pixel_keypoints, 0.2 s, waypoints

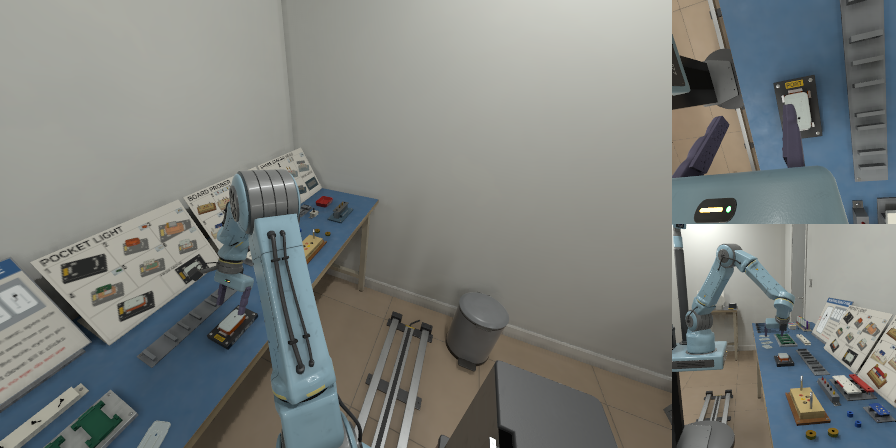R -319 215 694, -23 97 4, -90 -23 37, 67. Base. Camera 691, 0 -85 -52

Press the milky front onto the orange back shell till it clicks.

done
